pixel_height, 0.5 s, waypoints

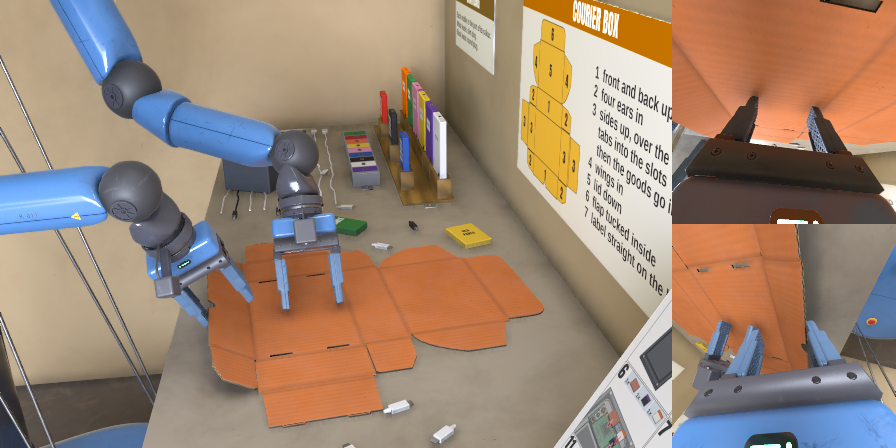R -190 504 906, 36 89 29, -90 42 -15, 60. L -69 537 963, 7 84 -53, 99 -1 13, 69. Base. Camera 557, -2 40 92, 100 6 0

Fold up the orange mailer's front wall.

R269287066475511512499 L309307005501500501501 B500500500
